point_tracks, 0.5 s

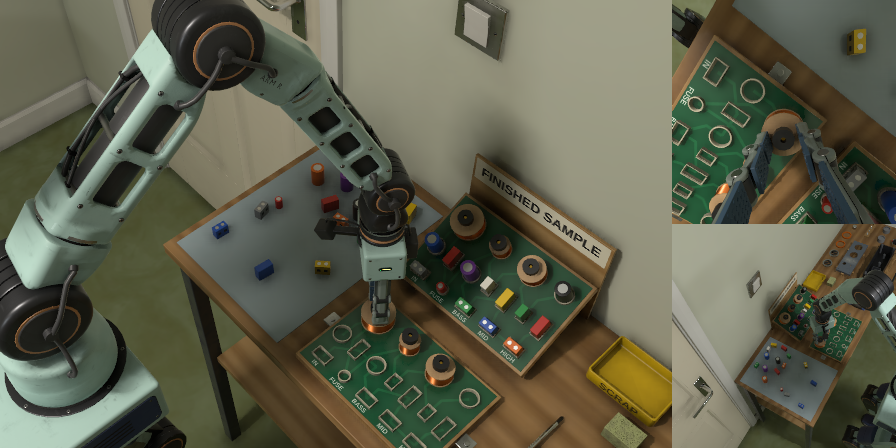R 67 123 1278, 2 63 77, -8 -77 63, 33. Base. Camera 1131, -1 -63 -77
0: (379.9, 255.0, 1.186)
1: (379.7, 315.2, 1.262)
2: (376.0, 287.3, 1.295)
base: (0.000, 0.000, 0.000)

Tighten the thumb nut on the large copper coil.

0: (380.4, 255.1, 1.185)
1: (394.1, 305.6, 1.273)
2: (361.9, 297.0, 1.284)
